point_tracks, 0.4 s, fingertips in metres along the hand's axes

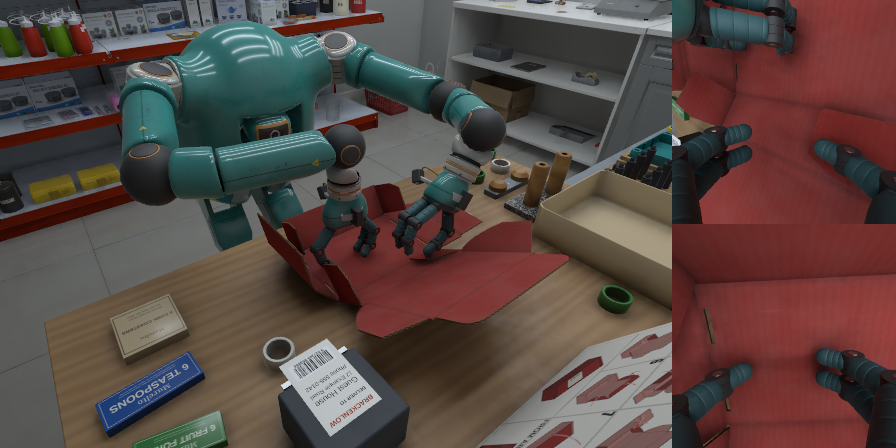R 18 67 815, 2 82 57, 81 -35 48, 59, tips 0 -39 137, 12 38 138, -12 38 138. L 144 47 752, -44 87 22, 68 16 71, 58, tips 0 37 136, 12 -38 138, -12 -38 139. Base. Camera 1335, -2 -82 -58
0: (343.6, 205.1, 0.747)
1: (327.7, 265.3, 0.796)
2: (360.1, 249.5, 0.833)
3 thumb: (0.000, -0.039, 0.137)
4 index: (0.012, 0.038, 0.138)
5 middle: (-0.012, 0.038, 0.138)
10: (448.3, 189.6, 0.725)
11: (426.5, 251.3, 0.780)
12: (402.9, 246.1, 0.724)
13 thumb: (0.000, 0.037, 0.136)
14 index: (0.012, -0.038, 0.138)
15 middle: (-0.012, -0.038, 0.139)
base: (0.000, 0.000, 0.000)

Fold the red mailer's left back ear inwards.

0: (343.6, 211.1, 0.754)
1: (328.1, 270.3, 0.803)
2: (360.0, 254.4, 0.841)
3 thumb: (0.000, -0.037, 0.139)
4 index: (0.012, 0.041, 0.140)
5 middle: (-0.012, 0.037, 0.138)
10: (462.2, 160.1, 0.745)
11: (440.2, 222.4, 0.799)
12: (417.8, 215.0, 0.742)
13 thumb: (0.000, 0.039, 0.137)
15 middle: (-0.012, -0.038, 0.138)
